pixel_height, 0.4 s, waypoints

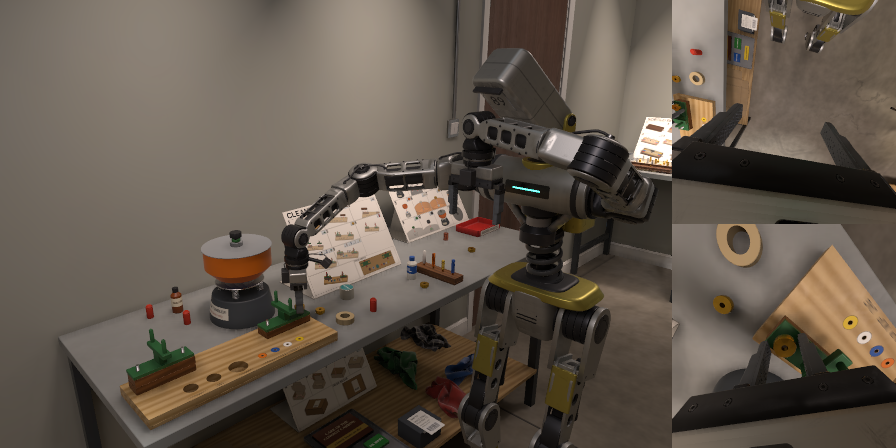R -125 695 1386, 0 100 0, 10 0 -99, 39. L 317 380 1212, 0 100 0, 67 0 -75, 110. Base. Camera 773, -1 31 95, 100 3 0

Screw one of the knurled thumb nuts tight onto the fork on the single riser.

R298304078499397499500 B500500500
